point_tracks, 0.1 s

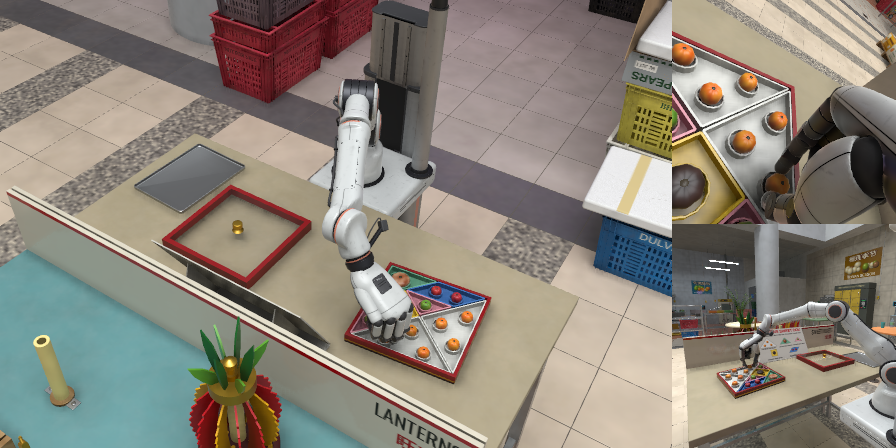R 120 254 1698, -3 75 66, 69 49 -53, 11, tips 21 42 176, 22 87 179, 9 62 101, -14 58 90, -31 56 81. Base. Camera 1348, 2 -75 -66
0: (389.9, 296.1, 1.619)
1: (381.2, 327.4, 1.706)
2: (390.9, 335.0, 1.690)
3: (0.021, 0.042, 0.176)
4: (0.022, 0.087, 0.179)
5: (0.009, 0.062, 0.101)
6: (-0.014, 0.058, 0.090)
7: (-0.031, 0.056, 0.081)
base: (0.000, 0.000, 0.000)

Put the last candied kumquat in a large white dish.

0: (389.6, 296.0, 1.618)
1: (380.9, 327.1, 1.706)
2: (390.6, 335.0, 1.689)
3: (0.021, 0.041, 0.176)
5: (0.009, 0.062, 0.100)
7: (-0.030, 0.056, 0.081)
